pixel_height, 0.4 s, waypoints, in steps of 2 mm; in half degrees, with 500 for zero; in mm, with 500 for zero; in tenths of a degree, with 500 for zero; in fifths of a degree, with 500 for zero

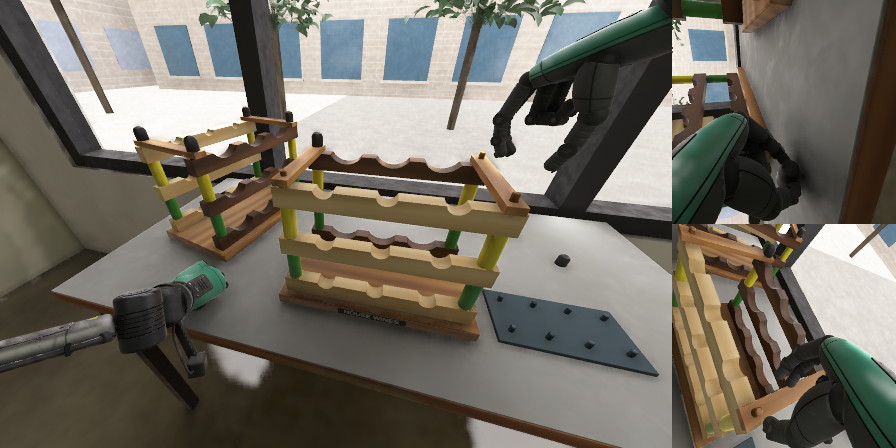R 240 92 293, 1 100 1, -45 0 89, 41, tips 14 19 125, 24 75 125, 6 74 125, -10 40 66, -21 39 60. L -295 427 346, -57 70 42, -59 -1 -80, 9, tips 15 -30 124, 15 -65 125, 6 -43 71, -10 -40 62, -21 -39 56. Base. Head -1 20. Camera 1203, 0 56 83, 100 0 0

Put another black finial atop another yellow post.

R528152556t500499500m500500500r500500500l501500499 L200292390500500500491t501486496i502513496m500500495r500500496l500499497 B500500500
